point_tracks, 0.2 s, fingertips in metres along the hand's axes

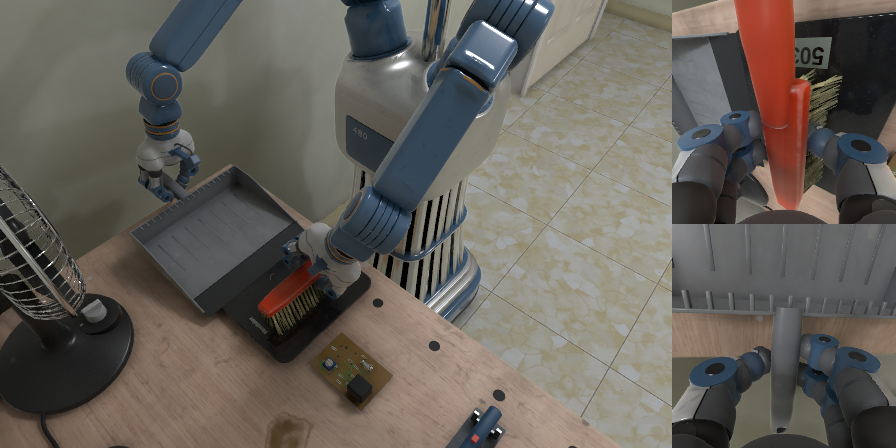R -319 -77 958, -9 75 66, -66 45 -60, 16, tips 0 -20 115, 15 19 117, -15 19 117. L -39 76 819, -42 37 83, 65 76 -2, 29, tips 0 25 115, 15 -25 117, -15 -27 116. Camera 1617, -1 -66 -75
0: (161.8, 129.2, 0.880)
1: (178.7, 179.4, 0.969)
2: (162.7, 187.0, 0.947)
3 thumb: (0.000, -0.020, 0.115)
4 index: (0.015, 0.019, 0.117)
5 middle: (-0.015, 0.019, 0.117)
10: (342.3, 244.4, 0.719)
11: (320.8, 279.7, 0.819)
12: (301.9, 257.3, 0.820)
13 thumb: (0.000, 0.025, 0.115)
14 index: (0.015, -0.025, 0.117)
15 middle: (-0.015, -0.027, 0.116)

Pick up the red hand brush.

0: (161.7, 129.1, 0.879)
1: (175.5, 180.8, 0.965)
2: (166.0, 185.3, 0.952)
3 thumb: (0.000, -0.003, 0.105)
4 index: (0.015, 0.005, 0.109)
5 middle: (-0.015, 0.006, 0.109)
10: (325.9, 232.2, 0.735)
11: (303.9, 265.0, 0.835)
12: (290.9, 249.6, 0.835)
13 thumb: (0.000, 0.018, 0.112)
14 index: (0.015, -0.018, 0.114)
15 middle: (-0.014, -0.021, 0.114)
